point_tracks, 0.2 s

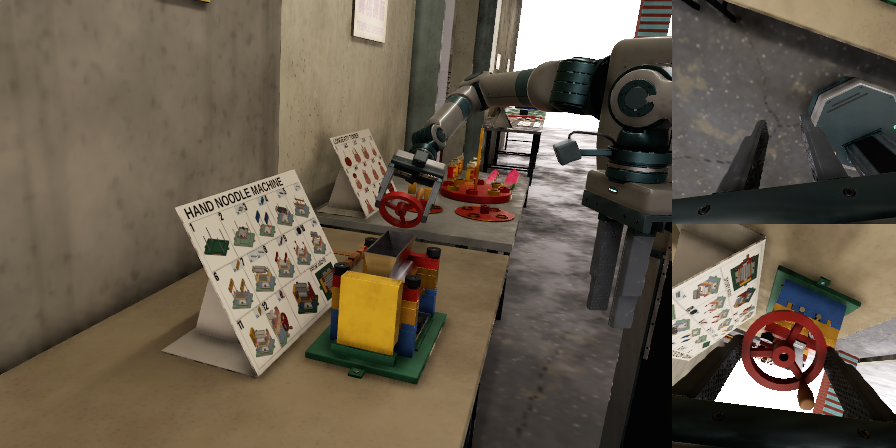R 149 -35 1228, -34 69 -63, 93 32 -15, 98. L 343 107 684, -5 96 27, -8 -27 96, 40. Base. Camera 483, 5 -96 -27
0: (414.2, 173.6, 1.304)
1: (376.3, 199.1, 1.237)
2: (425.9, 215.7, 1.219)
10: (626.3, 215.6, 0.651)
11: (595.2, 298.1, 0.712)
12: (622.2, 318.3, 0.655)
base: (0.000, 0.000, 0.000)

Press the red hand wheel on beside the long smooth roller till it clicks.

0: (422.1, 182.3, 1.281)
1: (386.0, 205.5, 1.207)
2: (433.1, 219.6, 1.185)
10: (626.6, 215.3, 0.652)
11: (595.3, 297.8, 0.713)
12: (622.3, 317.9, 0.655)
